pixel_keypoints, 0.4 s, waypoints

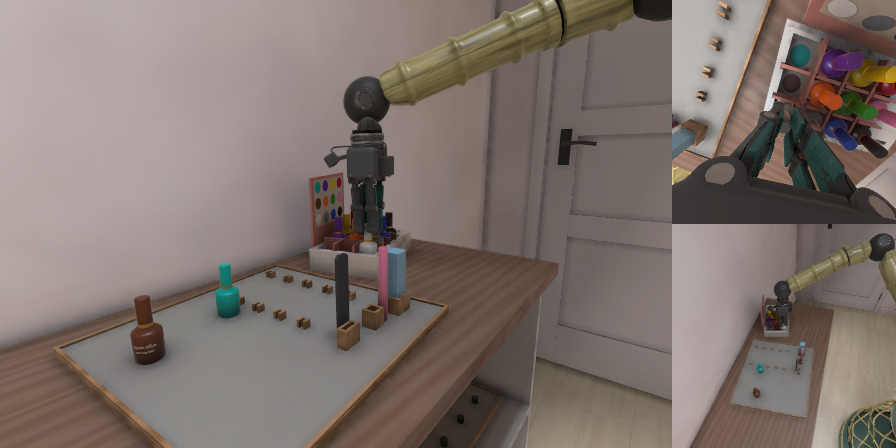R 64 -3 723, 3 98 21, 44 -20 87, 12. Camera 256, -3 -98 -21

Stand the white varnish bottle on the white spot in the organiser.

R530407500527501491535494508
